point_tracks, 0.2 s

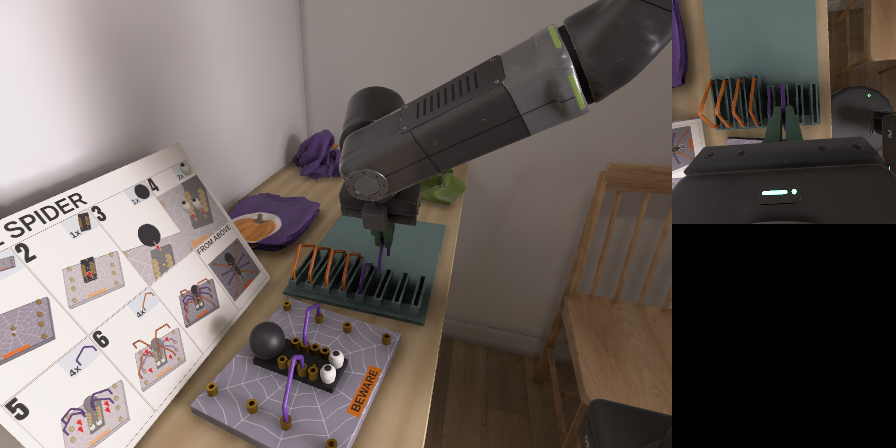R 79 24 633, 15 63 76, 94 14 -30, 5. Base. Camera 459, -2 -88 -48
0: (378.4, 186.6, 0.541)
1: (375.4, 236.4, 0.637)
2: (390.1, 238.7, 0.629)
base: (0.000, 0.000, 0.000)

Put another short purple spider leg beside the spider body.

0: (380.6, 164.5, 0.520)
1: (373.0, 222.1, 0.612)
2: (385.6, 223.5, 0.608)
